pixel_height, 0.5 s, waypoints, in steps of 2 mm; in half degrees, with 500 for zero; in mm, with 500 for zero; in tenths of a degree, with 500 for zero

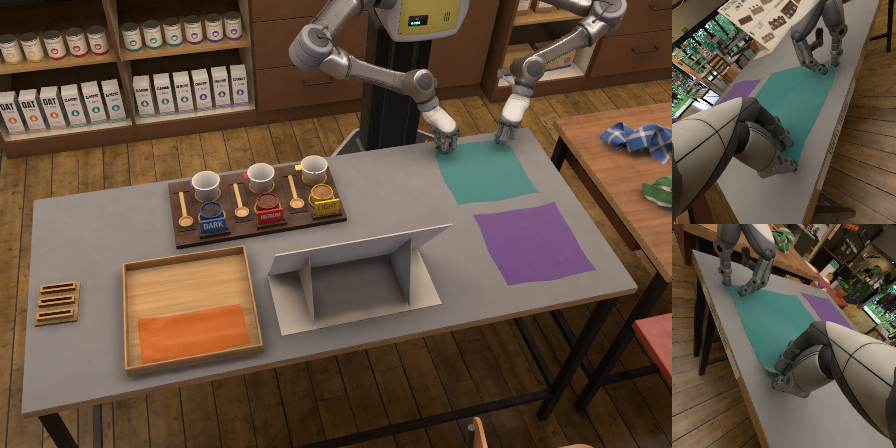R 384 1394 1605, 1 100 -1, 78 -1 -63, 10, tips 16 37 135, 25 62 135, 7 63 135, -11 44 71. L 580 1392 1655, -1 100 -3, 41 3 91, 17, tips 15 -29 136, 25 -62 136, 7 -63 135, -11 -43 71. Base. Camera 2231, 3 74 67, 100 -3 0

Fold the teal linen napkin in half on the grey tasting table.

R441147417500500500498t500501497m499500500r500500500 L501137420500500500493t501494499i500499500r500500500 B500500500
